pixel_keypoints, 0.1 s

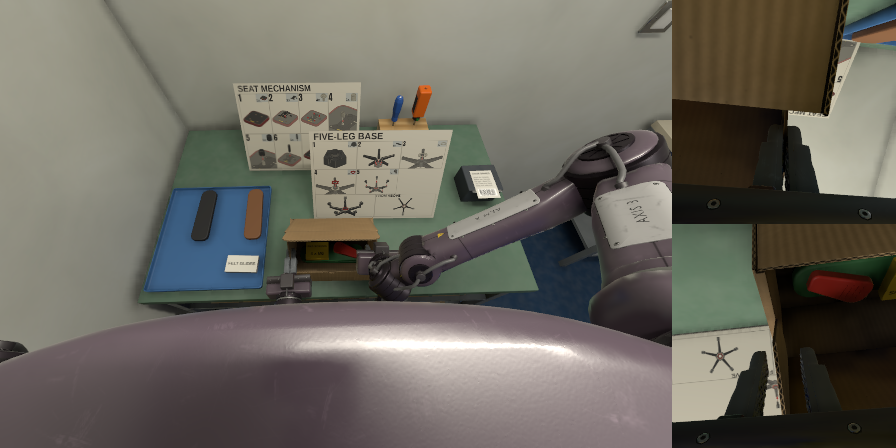R 103 69 724, -1 -22 98, -100 -1 -1, 26. L -125 83 745, -5 -84 54, -100 6 0, 2. Base. Camera 1632, 0 -46 -89

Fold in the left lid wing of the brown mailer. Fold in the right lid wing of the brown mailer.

R545563491545537492528537492 L453606500452543500457542500 B500500500
